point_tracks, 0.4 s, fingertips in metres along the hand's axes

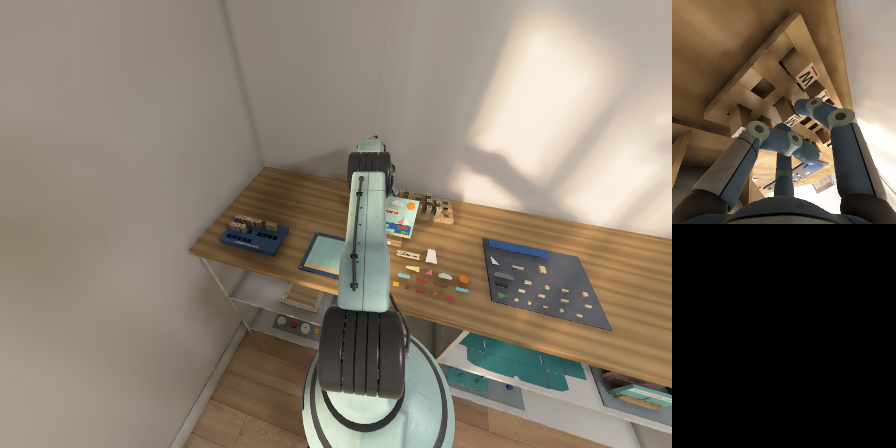R 233 -122 1066, 42 60 68, 90 -36 -24, 32, tips 0 28 102, 19 11 148, -18 11 148. Base. Head -73 46. Camera 728, 0 -70 -72
0: (380.8, 174.2, 0.985)
1: (383.4, 196.9, 1.072)
2: (394.8, 192.3, 1.060)
3 thumb: (0.000, 0.028, 0.102)
4 index: (0.019, 0.011, 0.148)
5 middle: (-0.018, 0.011, 0.148)
base: (0.000, 0.000, 0.000)
head: (-1.283, 0.801)

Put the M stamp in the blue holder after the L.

0: (380.8, 174.2, 0.985)
1: (384.2, 196.6, 1.071)
2: (393.9, 192.6, 1.061)
4 index: (0.014, 0.008, 0.148)
5 middle: (-0.012, 0.007, 0.148)
head: (-1.281, 0.800)
